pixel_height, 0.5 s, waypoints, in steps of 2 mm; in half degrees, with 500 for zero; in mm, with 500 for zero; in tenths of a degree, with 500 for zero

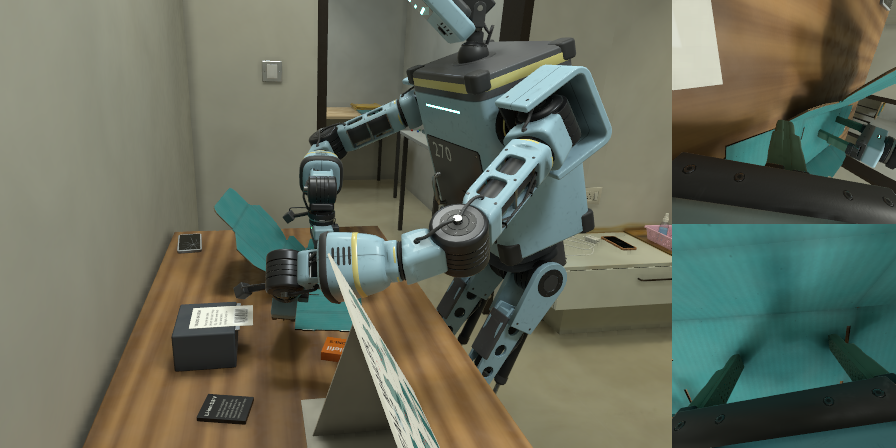R -29 539 1218, -1 100 0, -15 0 99, 108. L -93 517 968, -5 68 73, 6 -73 68, 0. Base. Camera 1333, 1 33 95, 100 -2 0

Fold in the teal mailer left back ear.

R320268392500499500501 L278293408502500501500
